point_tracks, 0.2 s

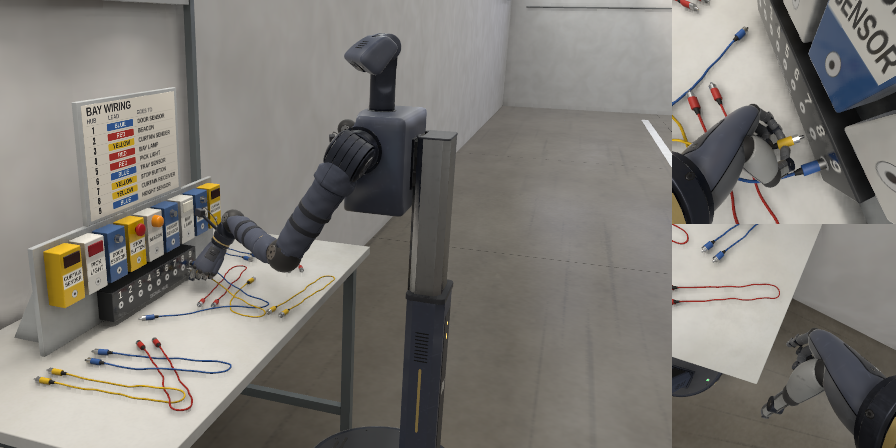R 30 -128 2483, 39 91 -11, -77 39 51, 72, tips 15 -12 123, 15 106 124, 6 43 74, -10 40 67, -22 39 60. L -440 160 2116, -41 56 72, 34 -64 69, 2, tips 18 -34 106, 18 -58 107, 7 -45 62, -10 -43 56, -22 -42 51. Base. Camera 803, 2 -96 -29
0: (330.5, 159.1, 2.496)
1: (352.8, 183.3, 2.460)
2: (333.7, 193.5, 2.507)
3: (0.015, -0.012, 0.123)
4: (0.015, 0.106, 0.124)
5: (0.006, 0.043, 0.074)
6: (-0.010, 0.040, 0.067)
7: (-0.022, 0.039, 0.060)
10: (205.5, 253.6, 2.029)
11: (197.1, 271.1, 2.124)
12: (193.6, 276.1, 2.108)
13: (0.018, -0.034, 0.106)
14: (0.018, -0.058, 0.107)
15: (0.007, -0.045, 0.062)
16: (-0.010, -0.043, 0.056)
17: (-0.022, -0.042, 0.051)
base: (0.000, 0.000, 0.000)

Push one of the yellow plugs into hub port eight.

0: (330.5, 159.1, 2.496)
1: (352.8, 183.3, 2.460)
2: (333.6, 193.5, 2.507)
6: (-0.010, 0.040, 0.066)
7: (-0.021, 0.039, 0.060)
10: (205.1, 253.4, 2.031)
11: (196.3, 271.3, 2.124)
12: (193.3, 275.7, 2.110)
13: (0.019, -0.042, 0.102)
14: (0.020, -0.050, 0.103)
16: (-0.011, -0.043, 0.056)
